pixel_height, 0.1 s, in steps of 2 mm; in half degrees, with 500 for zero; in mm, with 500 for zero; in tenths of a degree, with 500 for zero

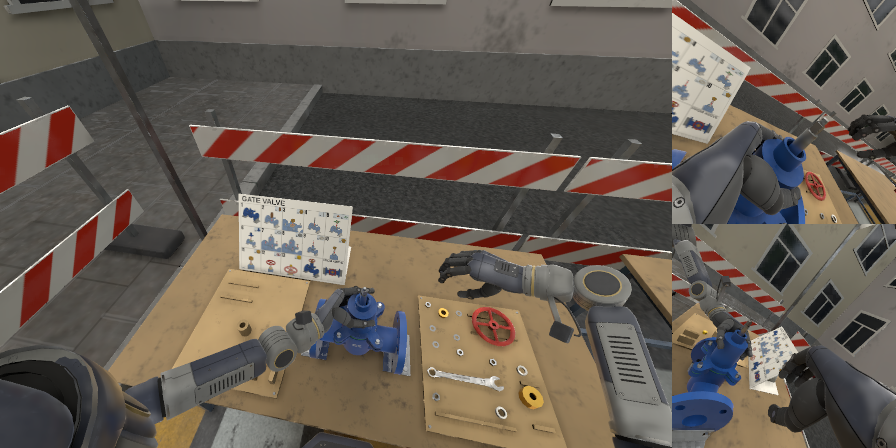R 270 517 320, -39 89 24, -75 -46 47, 40, tips 15 19 125, 21 74 126, 4 75 125, -12 75 122, -27 77 109. L 84 603 307, 97 24 -4, -4 1 -100, 61, tips 14 -12 123, 20 -96 127, 3 -80 126, -12 -87 122, -27 -92 108. Base. Camera 1566, 0 70 71, 100 0 0

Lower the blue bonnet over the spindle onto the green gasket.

R453285525500500500499t500500500i500500500m500500500r500500500l500500500 L368308481500500500487t502493499i500502500m500501500r500500500l500500500 B500500500
